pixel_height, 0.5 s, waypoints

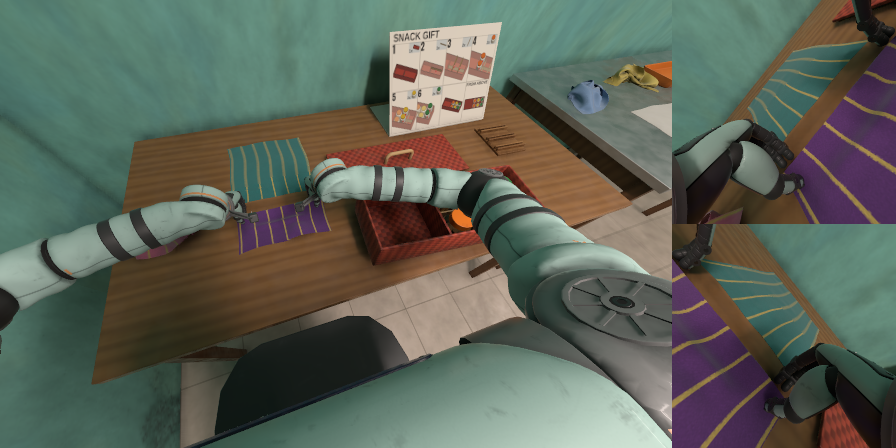R -42 525 393, 1 100 0, -39 0 92, 20, tips 12 23 105, 17 55 106, 3 55 106. L -236 525 334, 0 100 0, 19 0 -98, 19, tips 13 -23 105, 18 -55 106, 4 -54 105. Base. Head -17 52. Camera 544, 3 86 51, 100 -4 0

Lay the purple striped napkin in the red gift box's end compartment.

R313199021500500500511t500494500i500505499m500505500 L241214021500500500511t500505500i500494500m500493500 B500501500
